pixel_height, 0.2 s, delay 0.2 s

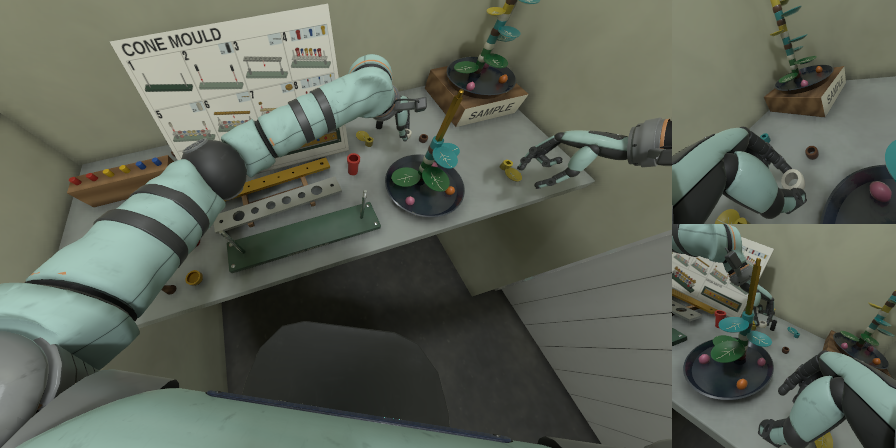R 362 343 278, -41 90 -13, -32 0 95, 20, tips 12 17 104, 13 62 105, 6 37 62. L 159 386 450, 40 91 -11, -28 1 -96, 10, tips 13 -24 104, 13 -56 105, 6 -37 56. Base. Camera 465, -2 89 46, 100 3 0

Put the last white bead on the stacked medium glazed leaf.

R532173122500500500501t500500500i500499500m500500500 L419098180502502505490t501491498i501508498m500500497 B500500500
